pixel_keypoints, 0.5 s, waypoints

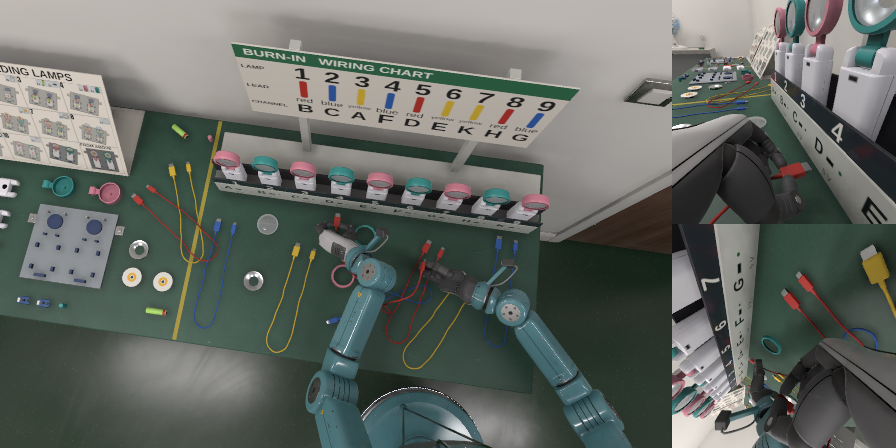R 200 92 1241, -85 -45 -26, -33 8 94, 1, tips 19 34 107, 18 57 108, 6 44 66. L 1 0 1365, 6 -46 89, 99 13 0, 4, tips 18 -33 106, 18 -60 108, 6 -44 67. Base. Camera 1357, 1 -24 -97

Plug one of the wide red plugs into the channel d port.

R625590500586558503583558497t500503498i501497498m500501502 L498523503503492503497490503t500492496i502510494m500500499
